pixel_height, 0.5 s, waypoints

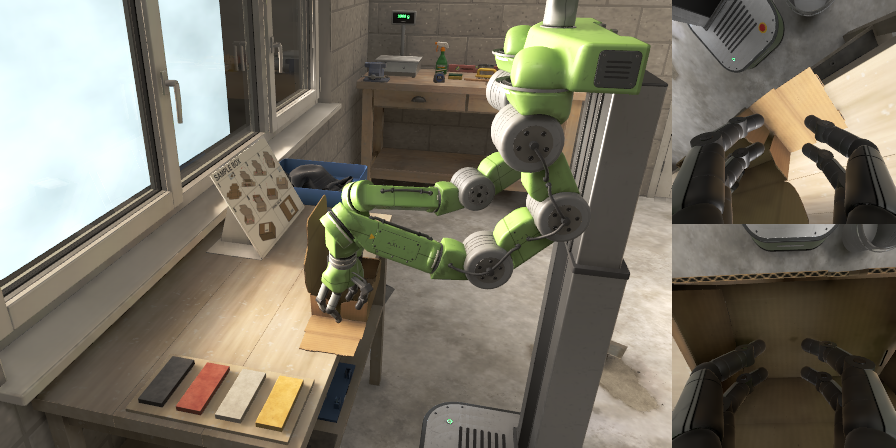R 32 784 1306, -13 99 4, -24 1 -97, 39, tips 18 -27 146, 18 27 146, -18 27 147, -18 -27 146. L 20 725 1074, 2 97 25, -78 17 -60, 44, tips 19 30 147, 18 -30 147, -18 -31 147, -18 30 147. Base. Camera 822, 0 43 90, 100 0 0

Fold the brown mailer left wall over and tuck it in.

R346285010500500501502t500501500i500500500m500500500r500500500 L359333073500524493500t500500500i500500500m500500500r500501500 B500500500
